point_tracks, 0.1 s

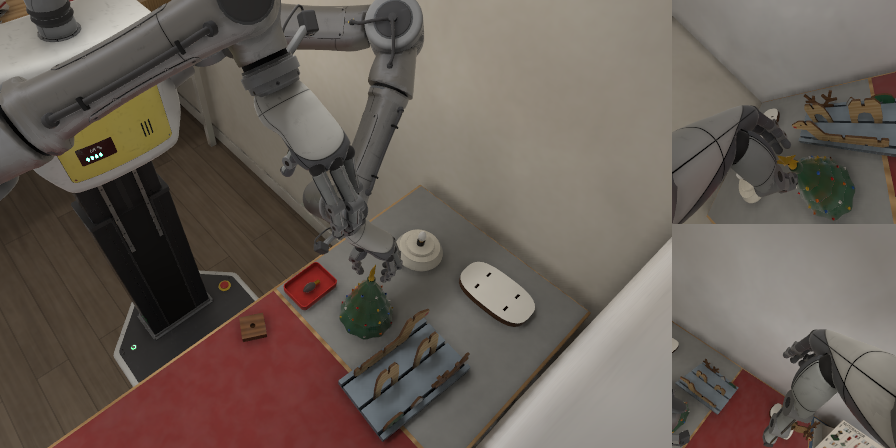R -19 -42 621, -2 62 78, 67 59 -45, 104, tips 9 -10 133, 25 112 135, 7 113 135, -11 113 131. L 81 108 1078, -2 62 78, -99 -15 9, 37, tips 14 -24 134, 25 -77 135, 7 -78 135, -11 -78 131. Base. Camera 1111, 2 -62 -78
0: (320.4, 116.0, 0.527)
1: (290.3, 164.3, 0.649)
2: (353.5, 218.3, 0.593)
3: (0.009, -0.010, 0.133)
4: (0.025, 0.112, 0.135)
5: (0.007, 0.113, 0.135)
6: (-0.011, 0.113, 0.131)
10: (376.1, 239.4, 0.984)
11: (358.6, 269.3, 1.081)
12: (384.0, 273.3, 1.076)
13: (0.014, -0.024, 0.134)
14: (0.025, -0.077, 0.135)
15: (0.007, -0.078, 0.135)
16: (-0.011, -0.078, 0.131)
base: (0.000, 0.000, 0.000)

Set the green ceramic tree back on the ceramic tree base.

0: (320.3, 116.2, 0.527)
1: (290.1, 164.4, 0.649)
2: (353.4, 218.5, 0.593)
10: (374.9, 245.0, 0.999)
11: (359.6, 274.4, 1.095)
12: (381.2, 277.8, 1.091)
13: (0.015, -0.028, 0.134)
14: (0.025, -0.074, 0.135)
15: (0.007, -0.073, 0.135)
16: (-0.011, -0.073, 0.131)
